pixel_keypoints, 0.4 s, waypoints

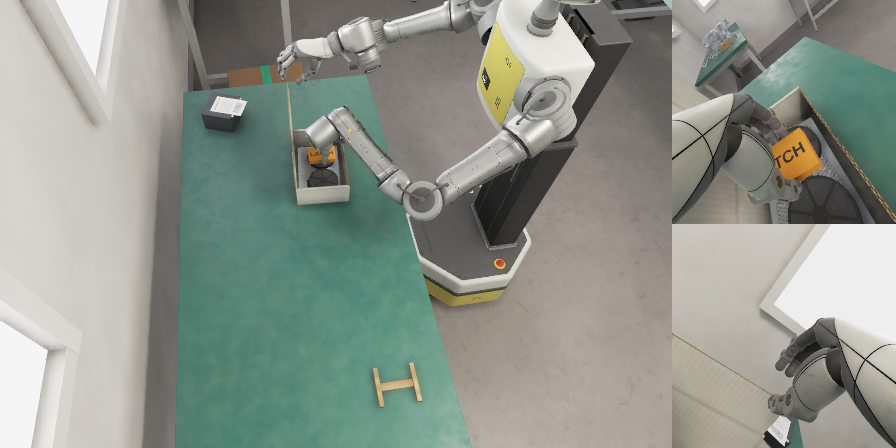R -128 -427 1395, -51 51 70, -86 -20 -48, 33, tips 15 26 134, 25 75 135, 7 75 135, -11 76 131. L -38 -235 1580, 0 54 84, 10 84 -54, 53, tips 13 -16 134, 25 -85 135, 7 -85 135, -11 -85 131. Base. Camera 1296, 1 -54 -84

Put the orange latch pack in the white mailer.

R474234500465287502445275499t500500500i500500500m500500500r500501500 L487370525489415526487396521t499485498i499508499m500504499r500502500 B500500500
